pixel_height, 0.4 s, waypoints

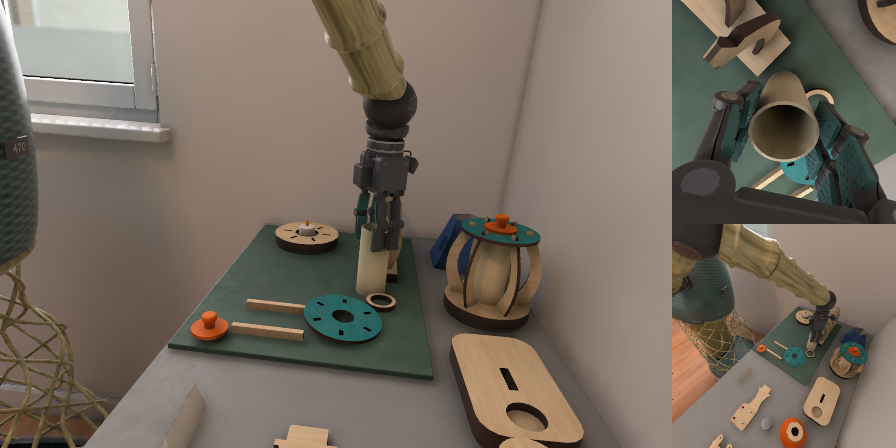R 90 266 729, 0 100 0, 40 0 -91, 52. Camera 389, 2 32 95, 100 -7 0

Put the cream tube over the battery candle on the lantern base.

R374211164500502500499
